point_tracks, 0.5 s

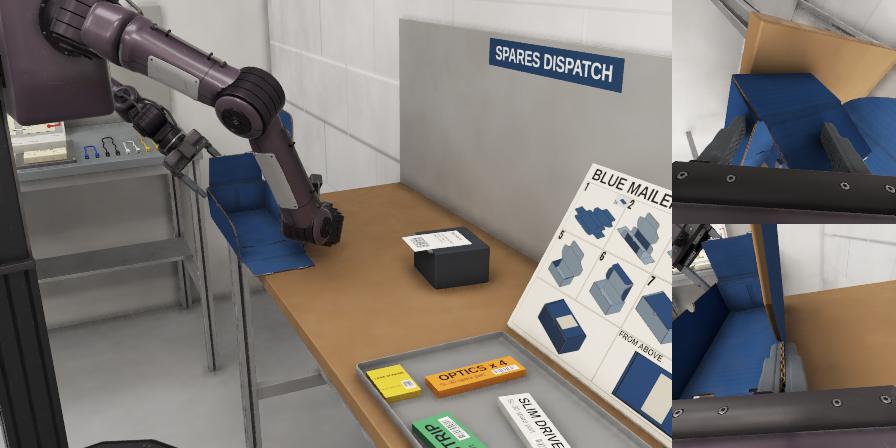R -93 -13 1651, -35 -8 93, 94 -10 34, 3. L -293 -107 1804, 72 67 17, 61 -74 28, 80. Base. Camera 1447, -3 -94 -34
0: (310.1, 221.5, 1.538)
1: (288.2, 217.7, 1.647)
2: (297.9, 216.7, 1.654)
10: (176.7, 144.9, 1.784)
11: (227.8, 164.1, 1.818)
12: (200.5, 193.8, 1.790)
base: (0.000, 0.000, 0.000)

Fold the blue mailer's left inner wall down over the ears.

0: (310.0, 221.4, 1.540)
1: (288.6, 217.5, 1.649)
2: (297.2, 216.6, 1.655)
10: (189.9, 144.8, 1.756)
11: (234.5, 175.2, 1.789)
12: (206.5, 196.0, 1.776)
